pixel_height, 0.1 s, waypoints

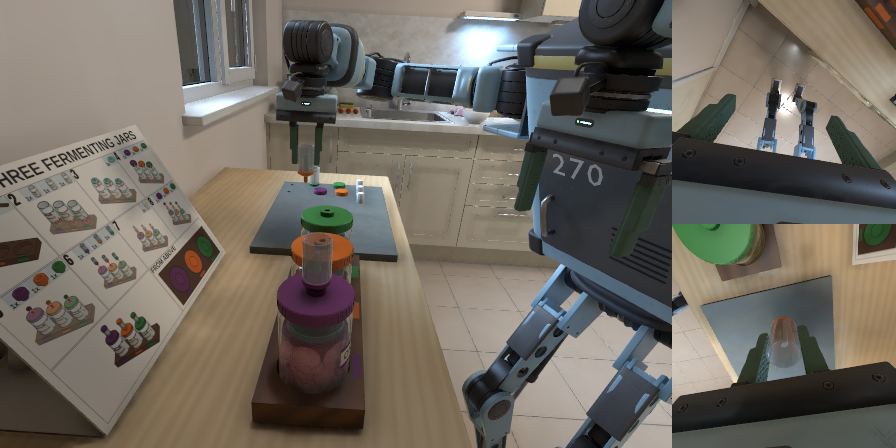R -51 185 725, -1 100 0, -100 -1 2, 33. L 267 152 376, 0 100 0, -37 0 93, 110. Base. Camera 396, 2 41 91, 100 -5 0

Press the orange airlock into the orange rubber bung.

R310166220499501499467 L567218245500500500500 B499500500
